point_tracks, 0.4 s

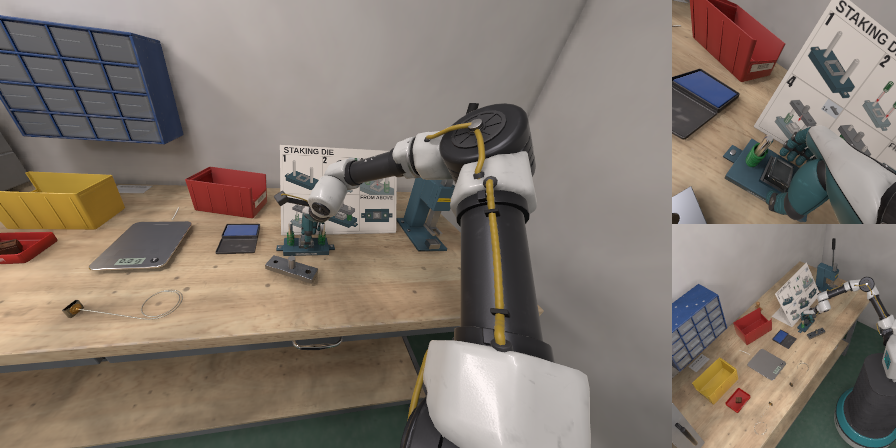R -93 41 691, -22 83 52, -16 -55 82, 52, tips 15 13 124, 21 80 126, 4 80 125, -13 80 121, -27 83 110. Base. Head -48 27. Camera 456, 10 -84 -53
0: (311.3, 202.4, 0.629)
1: (305.6, 243.8, 0.662)
2: (304.5, 229.7, 0.721)
3: (0.015, 0.013, 0.124)
4: (0.021, 0.080, 0.126)
5: (0.004, 0.080, 0.125)
6: (-0.013, 0.080, 0.121)
7: (-0.027, 0.083, 0.110)
base: (0.000, 0.000, 0.000)
head: (-0.831, 0.468)

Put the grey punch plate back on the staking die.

0: (311.8, 181.7, 0.582)
1: (304.6, 227.2, 0.615)
2: (304.0, 213.5, 0.674)
head: (-0.829, 0.470)
